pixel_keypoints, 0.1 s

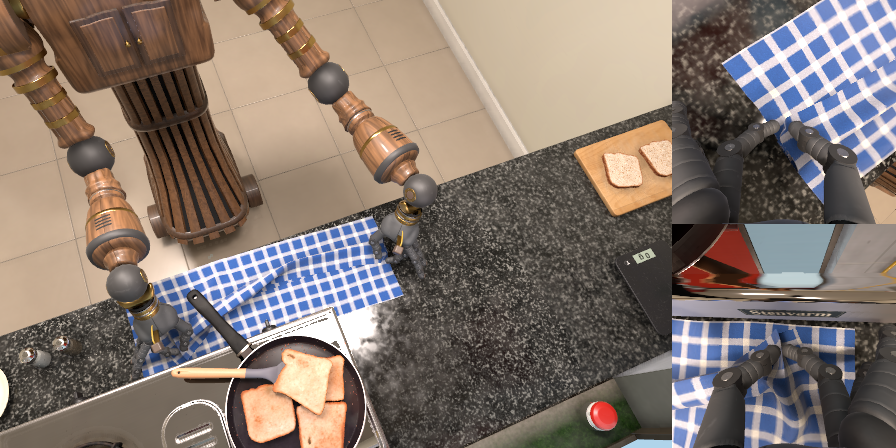R -364 285 1177, 22 72 66, -88 44 -19, 1, tips 0 -13 145, 23 100 131, 0 6 147, -23 96 135. L 124 83 1313, -28 68 68, -93 -37 -1, 9, tips 0 14 145, 23 -102 129, 0 -13 147, -23 -101 130. Camera 1257, 7 -37 -93

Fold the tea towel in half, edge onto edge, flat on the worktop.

R318635500344681499338685500t500501500i500499501m500499499r500504496 L563499500543544500551548500t500495500i500500500m500505500r500499499
